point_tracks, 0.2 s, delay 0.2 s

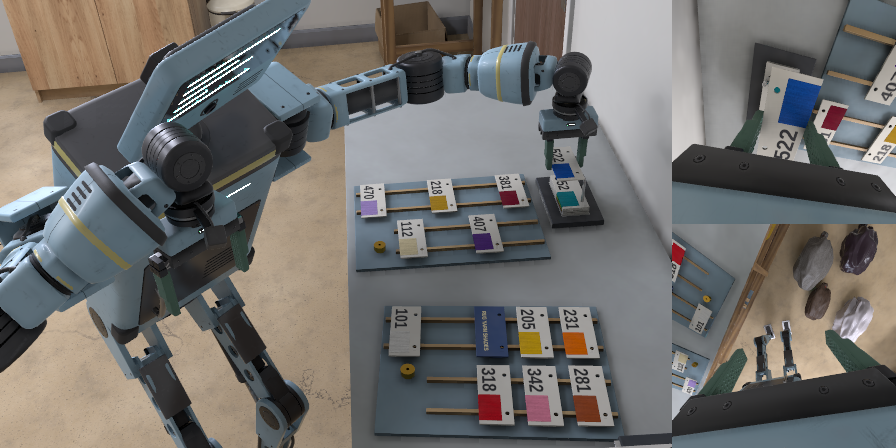R -179 83 1135, 9 80 59, -71 47 -52, 110. L 491 -133 1748, 9 80 60, -100 8 5, 55. Base. Camera 1088, -9 -80 -59
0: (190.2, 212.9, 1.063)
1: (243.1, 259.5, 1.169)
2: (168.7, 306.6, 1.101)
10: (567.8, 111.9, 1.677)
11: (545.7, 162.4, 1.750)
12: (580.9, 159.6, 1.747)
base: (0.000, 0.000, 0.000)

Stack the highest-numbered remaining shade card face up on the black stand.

0: (190.6, 213.1, 1.063)
1: (243.4, 259.6, 1.169)
2: (169.1, 306.8, 1.101)
10: (575.4, 115.0, 1.682)
11: (554.9, 165.0, 1.755)
12: (586.3, 162.5, 1.752)
